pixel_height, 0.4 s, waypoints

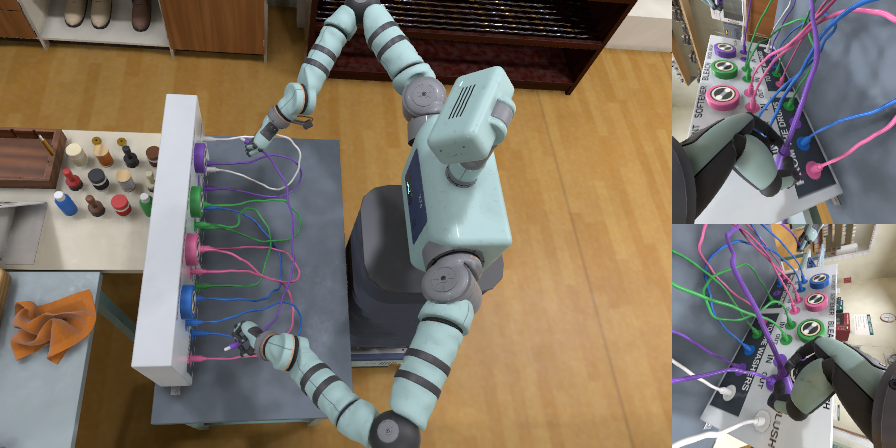R -93 1141 765, -55 80 25, -40 1 -92, 4, tips 14 27 90, 15 50 91, 6 38 53. L -89 1228 245, -53 80 -27, 44 -1 -90, 4, tips 14 -27 90, 15 -50 92, 6 -38 52. Base. Camera 1382, 11 90 43, 99 -12 0

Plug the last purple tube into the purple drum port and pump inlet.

R239160228499471498496t500504498i501496498m500500500 L226343124502530498496t501490496i502510494m500500500 B500500500
